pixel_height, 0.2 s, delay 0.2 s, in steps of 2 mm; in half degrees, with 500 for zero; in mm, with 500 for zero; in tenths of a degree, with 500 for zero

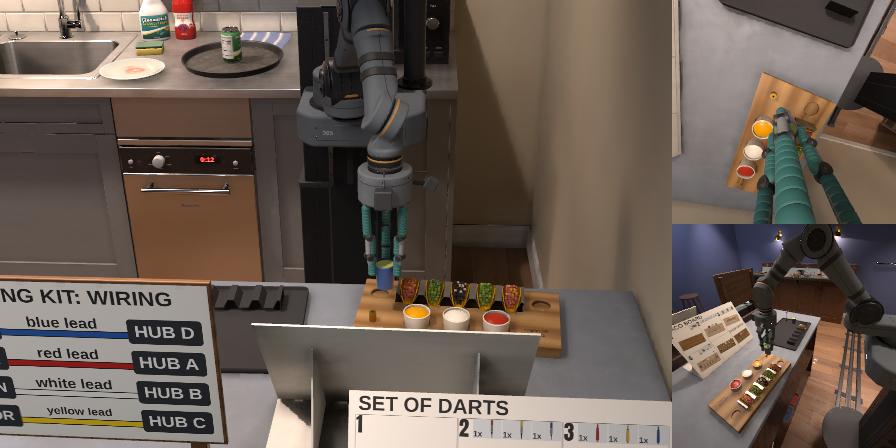R 68 907 1502, -1 100 -6, -82 3 58, 38. Base. Camera 1917, -1 48 88, 100 3 0

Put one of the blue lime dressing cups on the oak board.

R438260507500500500494 B500500500
